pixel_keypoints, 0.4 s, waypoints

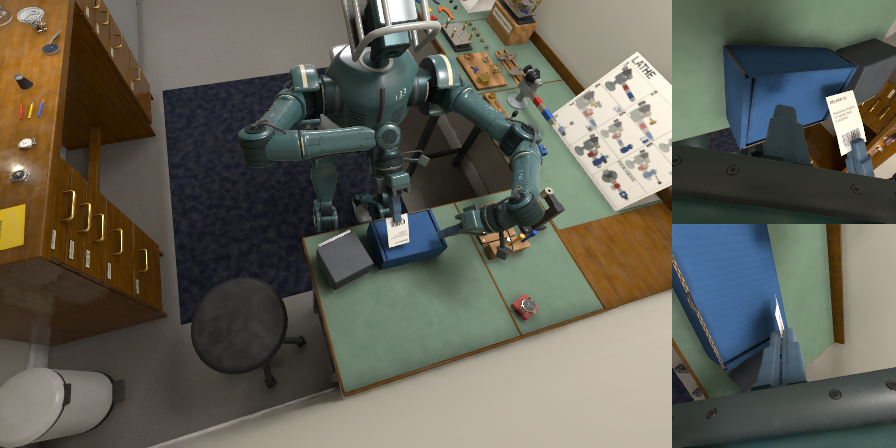R 156 -19 844, 18 92 34, 26 29 -92, 0. L 287 27 872, -63 28 72, -76 -8 -64, 0. Base. Camera 897, 6 -44 -89

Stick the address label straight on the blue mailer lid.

R574420507574484510579488501 L648494500 B500500500
